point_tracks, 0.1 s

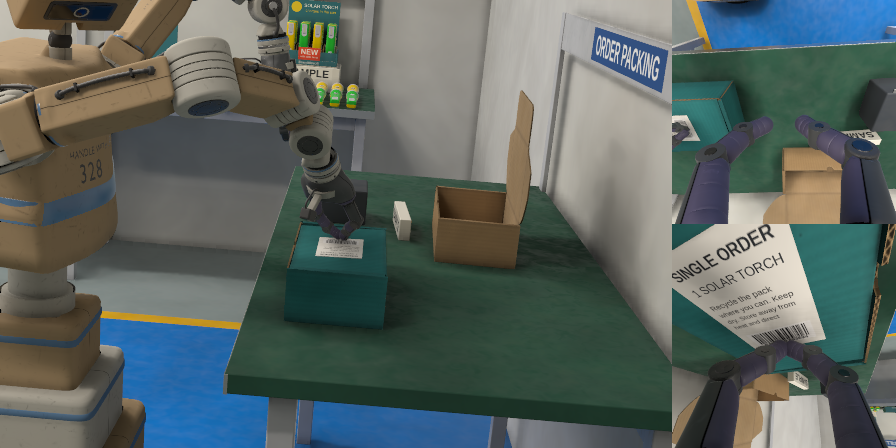R 9 15 1751, 20 68 71, -88 -19 43, 0, tips 0 -4 145, 0 7 146. L -94 -176 1943, 13 96 24, 4 -25 97, 20, tips 0 19 146, 0 -18 146. Base. Camera 1347, 8 -96 -26
0: (325.8, 182.4, 1.666)
1: (345.4, 232.9, 1.747)
2: (335.0, 230.7, 1.756)
3: (0.000, -0.004, 0.145)
4: (0.000, 0.007, 0.146)
10: (276.0, 67.3, 1.914)
11: (286.1, 128.7, 1.963)
12: (284.3, 132.1, 1.924)
13: (0.000, 0.019, 0.146)
14: (0.000, -0.018, 0.146)
base: (0.000, 0.000, 0.000)

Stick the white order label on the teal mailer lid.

0: (325.7, 185.8, 1.669)
1: (345.0, 236.2, 1.750)
2: (334.4, 233.9, 1.759)
3: (0.000, 0.006, 0.140)
4: (0.000, -0.010, 0.139)
10: (276.2, 67.5, 1.914)
11: (286.3, 128.9, 1.963)
12: (284.4, 132.3, 1.924)
13: (0.000, 0.019, 0.145)
base: (0.000, 0.000, -0.001)
